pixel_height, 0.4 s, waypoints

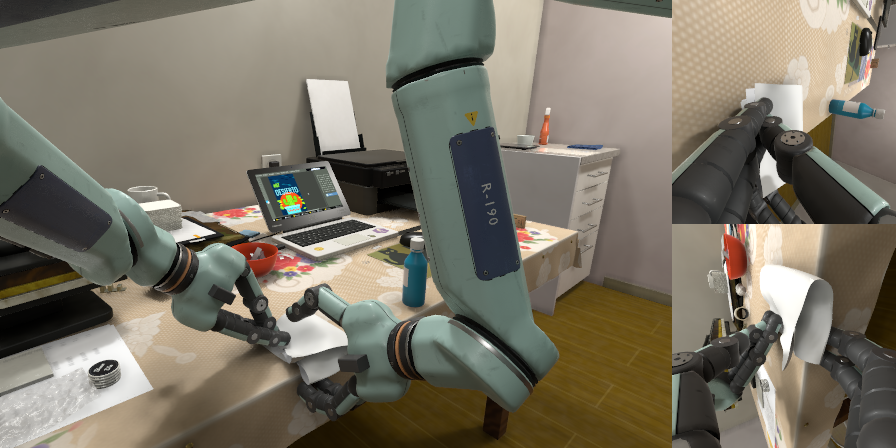R -37 330 492, -64 43 64, 27 90 -35, 81, tips 0 -52 177, 15 52 178, -15 50 179. L -90 317 559, 56 64 53, 47 -77 44, 0, tips 0 -24 175, 15 -23 191, -15 -23 191. Camera 362, 0 29 96, 100 -1 0

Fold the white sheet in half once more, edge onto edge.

R308346039501500501495t500501500i500492499m500499499 L275317042500500500500t500482488i500526493m500517497
